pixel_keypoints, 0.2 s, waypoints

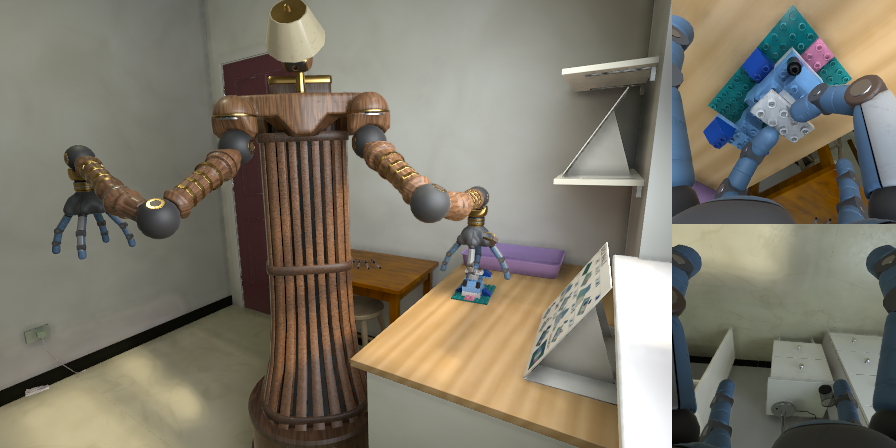R -790 71 1227, 4 98 20, 26 18 -95, 195, tips 0 -110 179, 109 0 179, 0 109 179, -109 0 179. L 523 180 1418, 3 98 19, -52 18 -84, 25, tips 0 22 163, 115 0 177, 0 -22 163, -115 0 177. Base. Camera 566, -4 -98 -20

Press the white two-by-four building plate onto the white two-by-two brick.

R254477500 L637524500635572505637569496t500488491i501500500m500517488r500500500 B500500499
